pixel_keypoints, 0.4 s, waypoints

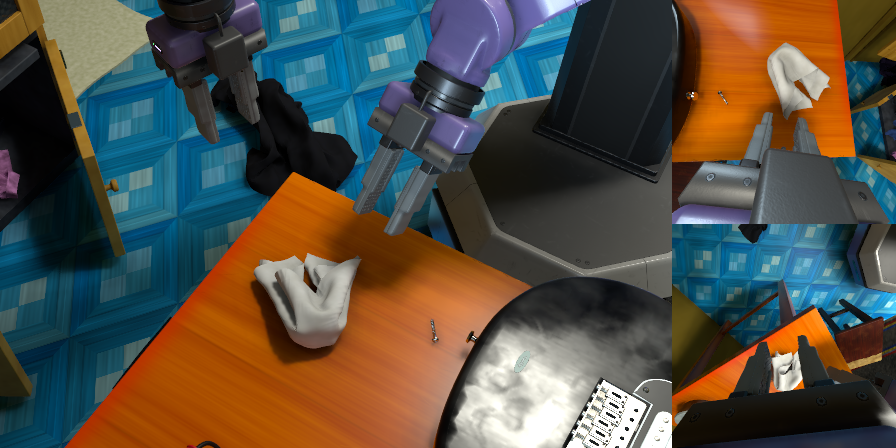R -108 -106 867, 10 68 72, 82 -47 33, 36. L 46 -12 873, -42 84 33, -76 -53 37, 30. Camera 1480, 2 -59 -80

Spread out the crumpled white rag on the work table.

R365208498366380496413342498 L586372550503500516540540516
